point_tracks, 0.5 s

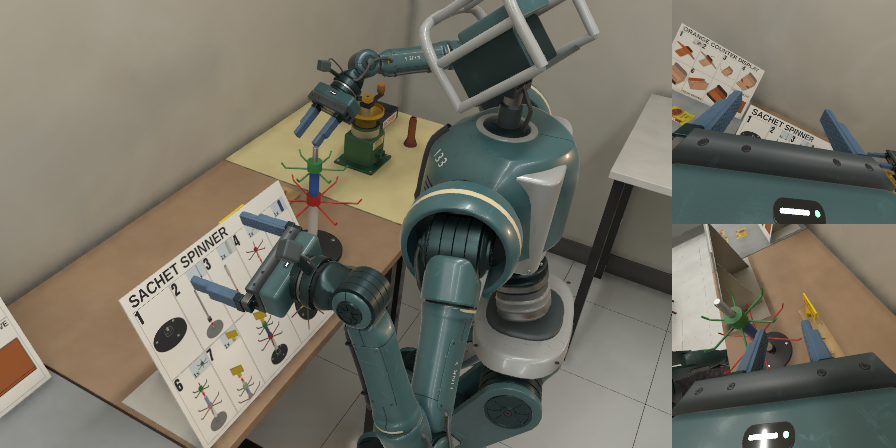R -60 -194 1559, -60 79 -13, -71 -44 55, 48. L -150 37 962, -87 -26 41, 46 -71 53, 110. Base. Camera 1004, 5 -81 -58
0: (339.9, 93.6, 1.575)
1: (318.3, 141.0, 1.540)
2: (297.2, 129.7, 1.577)
10: (300.1, 275.9, 0.912)
11: (250.2, 216.6, 0.996)
12: (198.2, 286.4, 0.927)
base: (0.000, 0.000, 0.000)

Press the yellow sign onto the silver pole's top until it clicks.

0: (291.8, 109.5, 1.607)
1: (272.0, 156.7, 1.575)
2: (255.5, 149.0, 1.599)
10: (300.0, 275.9, 0.912)
11: (250.0, 216.6, 0.996)
12: (198.0, 286.4, 0.927)
